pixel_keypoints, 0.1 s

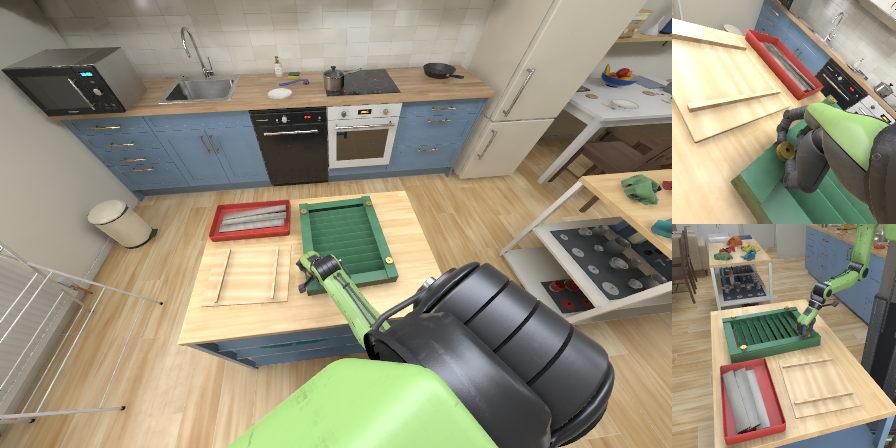R -93 183 829, 0 62 79, -52 -67 53, 6, tips 5 32 106, 29 60 108, 7 45 69, -10 42 63. Base. Head -35 52. Camera 818, 0 -62 -79

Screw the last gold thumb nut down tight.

R471548500475574504474570497t505505500i497495498m500500499r500500500 B500500500 E500500
